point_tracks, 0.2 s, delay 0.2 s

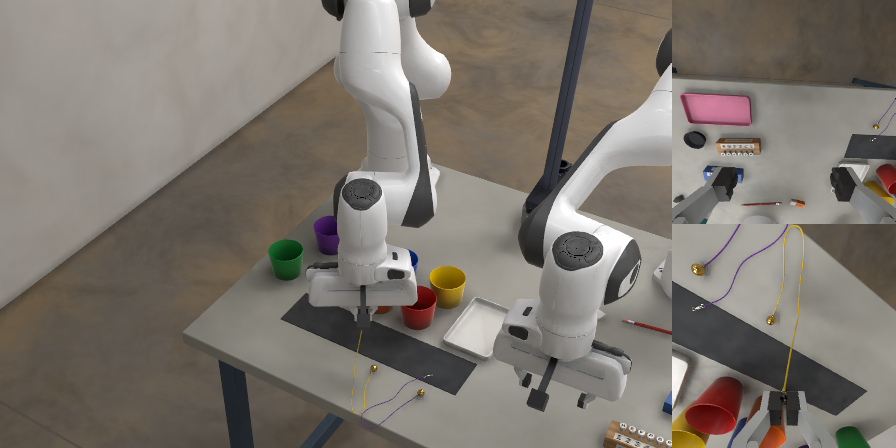R 51 170 1808, 2 80 60, -100 1 2, 4. L 340 257 1492, 3 79 61, -87 -28 41, 80. Camera 2197, -3 -79 -61
0: (361.6, 264.1, 1.735)
1: (368.4, 313.1, 1.807)
2: (355.8, 313.2, 1.808)
10: (562.6, 332.7, 1.418)
11: (522.9, 377.2, 1.512)
12: (584.7, 400.0, 1.471)

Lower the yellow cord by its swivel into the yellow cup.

0: (369.8, 225.7, 1.656)
1: (375.6, 278.7, 1.728)
2: (364.6, 277.9, 1.730)
10: (562.5, 332.6, 1.419)
11: (522.9, 377.2, 1.512)
12: (584.7, 399.9, 1.471)
